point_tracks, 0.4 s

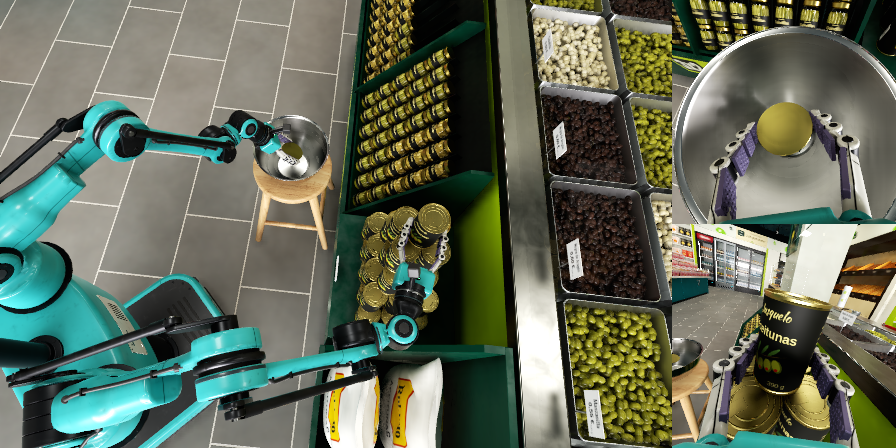R 216 15 966, 31 -84 44, 95 31 -6, 70. L -156 -252 1392, 45 15 88, 35 88 -32, 75. Camera 1759, 6 -36 -93
0: (413.7, 274.1, 0.913)
1: (406.9, 223.4, 0.969)
2: (442.8, 235.2, 0.963)
10: (269.7, 138.8, 1.286)
11: (294.4, 161.6, 1.377)
12: (285.9, 139.1, 1.407)

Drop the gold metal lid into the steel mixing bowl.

0: (413.8, 274.1, 0.913)
1: (407.8, 223.8, 0.969)
2: (442.0, 235.0, 0.964)
10: (269.7, 139.0, 1.286)
11: (295.4, 164.3, 1.373)
12: (285.0, 136.8, 1.410)
